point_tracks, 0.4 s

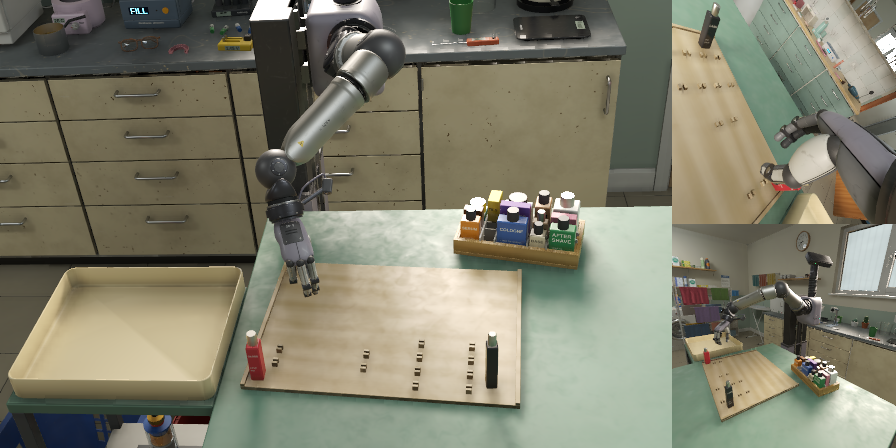R -48 100 1521, 13 80 58, 20 55 -81, 31, tips 13 17 104, 20 61 105, 6 61 106, -8 34 55. Base. Camera 1102, -8 -82 -57
0: (296.5, 225.1, 1.451)
1: (304.6, 272.1, 1.542)
2: (309.8, 290.1, 1.500)
3: (0.013, 0.017, 0.104)
4: (0.020, 0.061, 0.105)
5: (0.006, 0.061, 0.106)
6: (-0.008, 0.034, 0.055)
base: (0.000, 0.000, 0.000)

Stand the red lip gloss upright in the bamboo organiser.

0: (241.3, 253.8, 1.415)
1: (254.0, 301.0, 1.503)
2: (250.3, 320.9, 1.461)
5: (0.005, 0.062, 0.106)
